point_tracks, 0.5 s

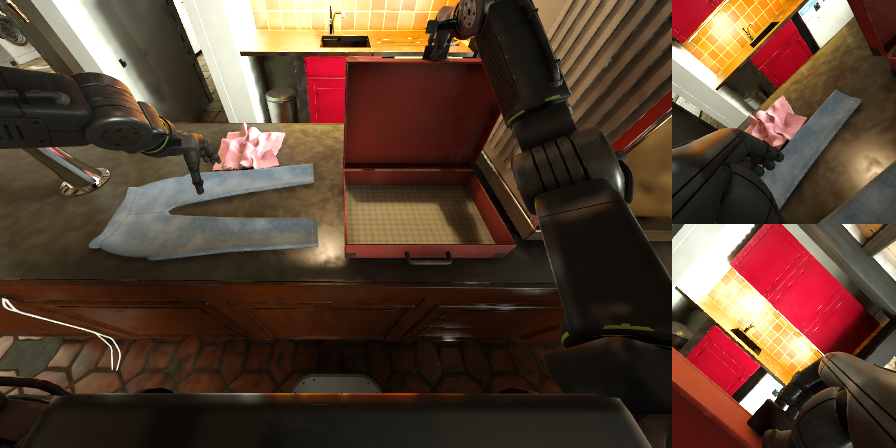R 235 -420 541, 0 14 99, 1 -99 14, 13, tips 12 26 105, 18 52 105, 3 52 105, -11 53 102, -23 54 91. L -277 -109 486, 0 62 79, 0 79 -62, 81, tips 13 10 103, 18 -89 104, 3 -90 105, -11 -90 102, -24 -88 86. Base. Head 0 52. Camera 551, 0 -61 -79
0: (459.5, -9.0, 0.422)
1: (432.6, 55.0, 0.538)
2: (431.9, 43.0, 0.543)
3: (0.012, 0.026, 0.105)
4: (0.018, 0.052, 0.105)
5: (0.003, 0.052, 0.105)
6: (-0.011, 0.053, 0.102)
7: (-0.023, 0.054, 0.091)
10: (176.4, 118.3, 0.392)
11: (198.5, 188.7, 0.455)
12: (215.0, 158.5, 0.517)
13: (0.013, 0.010, 0.103)
14: (0.018, -0.089, 0.104)
15: (0.003, -0.090, 0.105)
16: (-0.011, -0.090, 0.102)
17: (-0.024, -0.088, 0.086)
base: (0.000, 0.000, 0.000)
head: (0.001, 0.906)

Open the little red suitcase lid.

0: (454.2, -6.2, 0.440)
1: (429.3, 54.9, 0.557)
2: (428.8, 42.5, 0.562)
3: (0.011, 0.024, 0.105)
5: (0.003, 0.051, 0.104)
6: (-0.011, 0.051, 0.101)
10: (176.5, 118.3, 0.392)
11: (198.6, 188.7, 0.456)
12: (215.1, 158.5, 0.518)
